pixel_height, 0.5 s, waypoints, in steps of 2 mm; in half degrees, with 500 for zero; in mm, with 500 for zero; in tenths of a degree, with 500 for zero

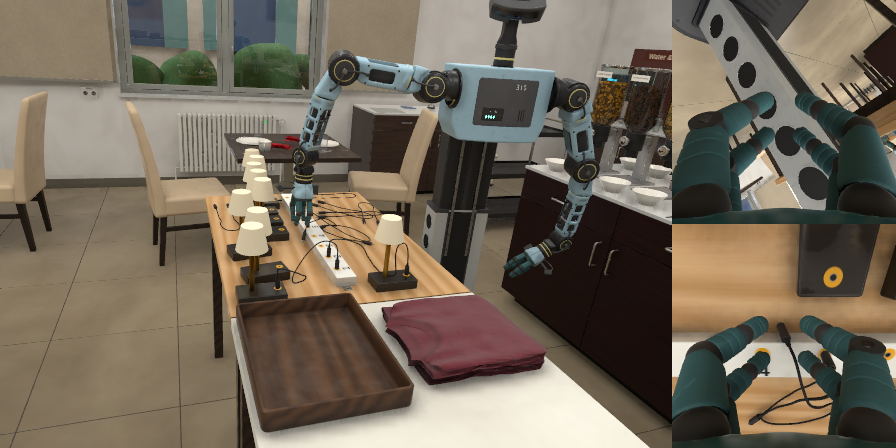R -83 581 1543, -4 100 -2, -32 1 95, 26, tips 18 -21 131, 19 21 131, -19 21 131, -19 -21 131. L 740 797 1699, -77 64 -1, -43 -53 -73, 17, tips 19 17 131, 19 -17 131, -19 -16 131, -19 17 131. Base. Camera 1465, 2 36 93, 100 -7 0

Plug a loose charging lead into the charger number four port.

R299231418499501505500m500500500r500500500 L509270334500500500501t500500499i500499499m500500500r500500500 B500500500
